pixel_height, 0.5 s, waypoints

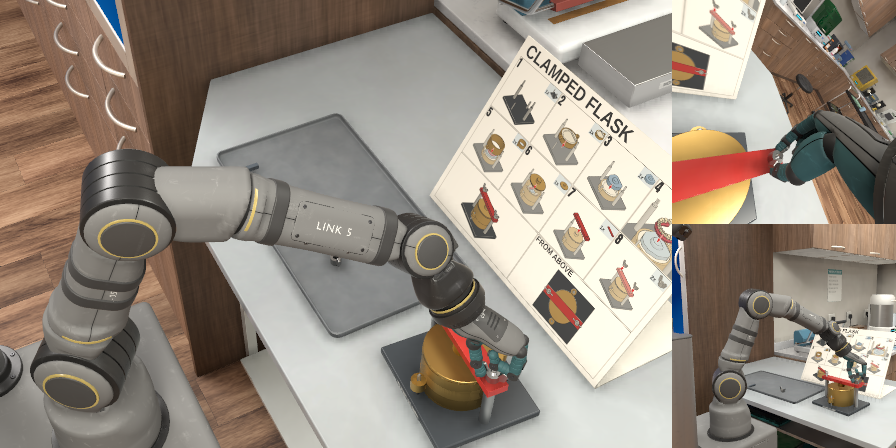R 187 917 645, 1 100 0, 90 0 -43, 7, tips 7 25 104, 15 53 105, 5 36 60. Base. Camera 1038, 0 72 70, 100 0 0

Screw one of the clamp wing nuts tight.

R493370121501507500501t506499501i499501500m500500500
